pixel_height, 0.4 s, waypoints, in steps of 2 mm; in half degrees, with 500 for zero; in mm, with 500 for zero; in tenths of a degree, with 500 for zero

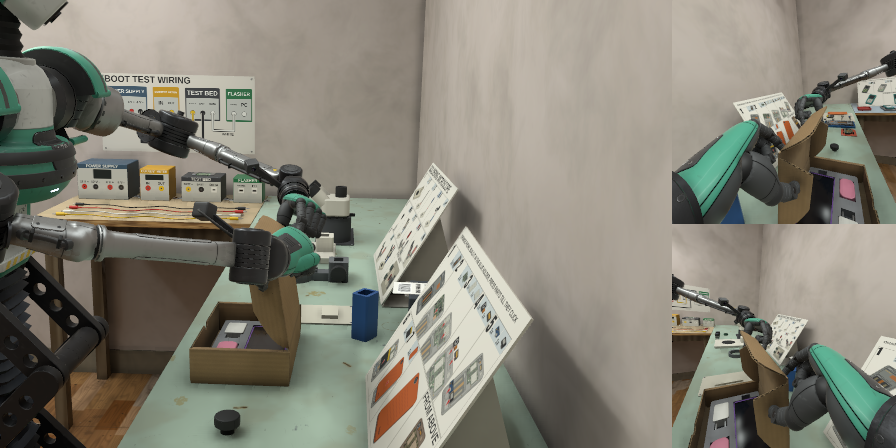R -87 318 1079, -18 70 69, 62 -47 63, 32, tips 13 14 124, 15 77 125, 7 44 74, -10 40 66, -22 39 59. L -83 319 1256, -21 70 -68, -58 47 67, 31, tips 14 -14 124, 15 -78 125, 7 -44 74, -10 -40 66, -21 -39 60. Base. Camera 1285, 1 22 98, 100 -2 0

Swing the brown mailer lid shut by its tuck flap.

R249278475509490471496t503504500i500499500m500500500r500500500l500500500 L262251475489511472484t502496500i501505500m500500500r500500500l500500499 B500500500
